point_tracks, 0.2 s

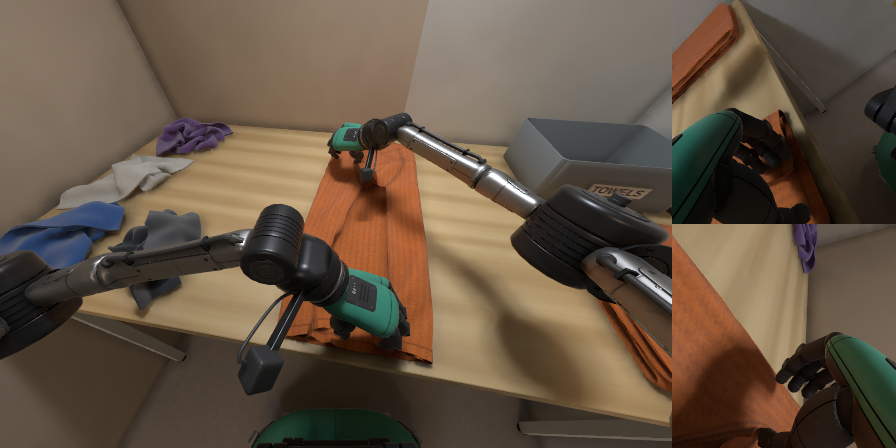R 32 -197 662, 9 10 99, -93 -35 12, 45, tips 15 17 124, 21 77 126, 4 76 125, -13 77 122, -28 79 109. L 44 172 343, 2 67 74, -98 -12 13, 44, tips 15 -17 124, 21 -76 126, 5 -77 125, -12 -77 121, -28 -79 109. Base. Head 0 34. Camera 400, 0 -67 -74
0: (343.5, 136.6, 0.543)
1: (356.0, 159.7, 0.658)
2: (335.6, 152.8, 0.666)
3: (0.015, 0.017, 0.124)
4: (0.021, 0.077, 0.126)
5: (0.004, 0.076, 0.125)
6: (-0.013, 0.077, 0.122)
7: (-0.028, 0.079, 0.109)
10: (372.0, 304.2, 0.254)
11: (343.1, 331.5, 0.347)
12: (385.2, 339.3, 0.339)
13: (0.015, -0.017, 0.124)
14: (0.021, -0.076, 0.126)
15: (0.005, -0.077, 0.125)
16: (-0.012, -0.077, 0.121)
17: (-0.028, -0.079, 0.109)
base: (0.000, 0.000, 0.000)
head: (-0.002, 0.602)

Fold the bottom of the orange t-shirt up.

0: (343.1, 132.5, 0.533)
1: (356.0, 156.8, 0.647)
2: (335.2, 149.7, 0.656)
6: (-0.013, 0.077, 0.121)
7: (-0.028, 0.078, 0.109)
10: (372.0, 301.2, 0.248)
11: (342.6, 329.7, 0.342)
12: (385.4, 337.7, 0.333)
14: (0.021, -0.077, 0.126)
